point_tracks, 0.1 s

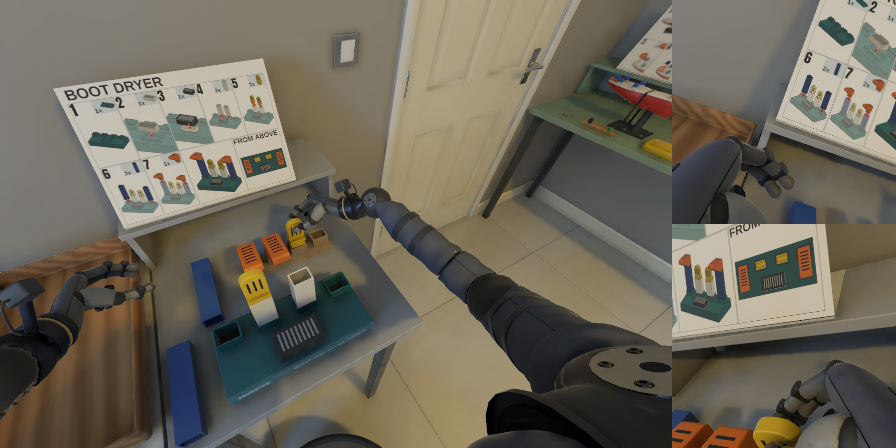R -106 3 735, -74 65 17, -45 -67 59, 11, tips 16 35 125, 21 61 126, 5 61 125, -10 40 66, -22 39 60. L -370 103 522, 49 -8 87, 80 43 -42, 45, tips 15 -17 124, 23 -77 126, 6 -77 125, -10 -40 66, -22 -39 60. Base. Camera 640, 0 -69 -73
0: (328.3, 193.5, 0.714)
1: (297.1, 228.1, 0.726)
2: (292.8, 220.2, 0.744)
3: (0.016, 0.035, 0.125)
4: (0.021, 0.061, 0.126)
5: (0.005, 0.061, 0.125)
6: (-0.010, 0.040, 0.066)
7: (-0.022, 0.039, 0.060)
10: (48.0, 298.3, 0.418)
11: (145.9, 287.3, 0.508)
12: (128.2, 269.3, 0.535)
13: (0.015, -0.017, 0.124)
14: (0.023, -0.077, 0.126)
15: (0.006, -0.077, 0.125)
16: (-0.010, -0.040, 0.066)
17: (-0.022, -0.039, 0.060)
base: (0.000, 0.000, 0.000)

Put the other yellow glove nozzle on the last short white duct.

0: (328.4, 184.4, 0.689)
1: (295.3, 219.0, 0.704)
2: (292.4, 213.8, 0.716)
3: (0.016, 0.049, 0.120)
4: (0.021, 0.056, 0.124)
5: (0.005, 0.052, 0.122)
6: (-0.010, 0.040, 0.067)
7: (-0.021, 0.039, 0.059)
10: (47.9, 298.4, 0.418)
11: (145.9, 287.4, 0.508)
12: (128.1, 269.3, 0.535)
13: (0.015, -0.016, 0.124)
17: (-0.021, -0.039, 0.060)
